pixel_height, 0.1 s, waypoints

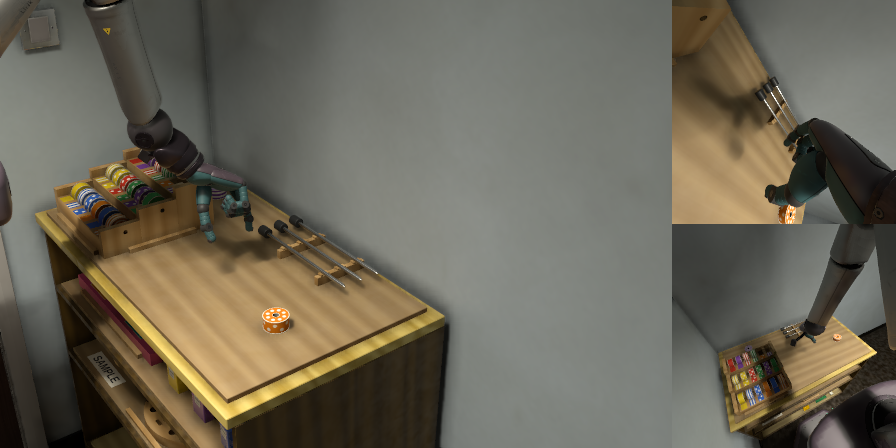R -192 677 1273, 22 91 -35, 77 6 63, 43, tips 15 7 124, 15 86 125, 6 43 74, -10 40 66, -21 40 60. Base. Camera 784, 0 46 89, 100 0 0

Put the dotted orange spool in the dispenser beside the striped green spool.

R250263083474500481500t500499500i500500500m500500499l500500498 B500499500
